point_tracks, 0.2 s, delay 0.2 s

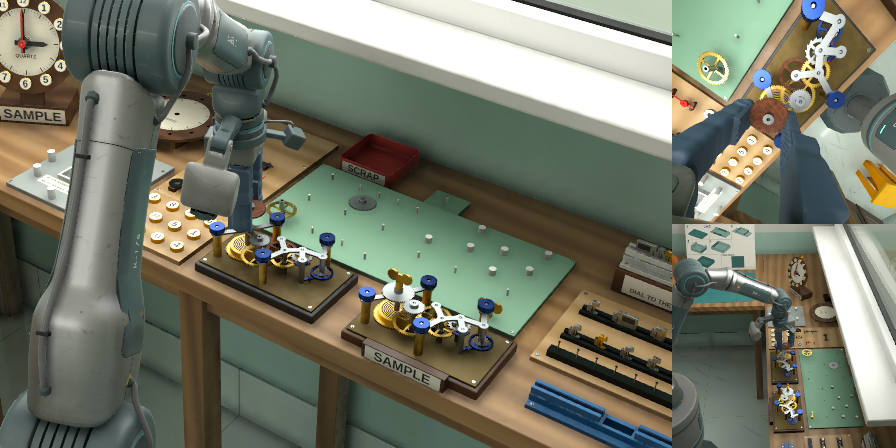R -131 -6 1542, -4 82 58, -19 56 -81, 38. Base. Camera 934, 5 -82 -56
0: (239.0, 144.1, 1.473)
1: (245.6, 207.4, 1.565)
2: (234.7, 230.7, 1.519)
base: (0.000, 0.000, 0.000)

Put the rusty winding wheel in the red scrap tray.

0: (259.0, 113.8, 1.499)
1: (281.4, 172.1, 1.593)
2: (259.1, 191.3, 1.567)
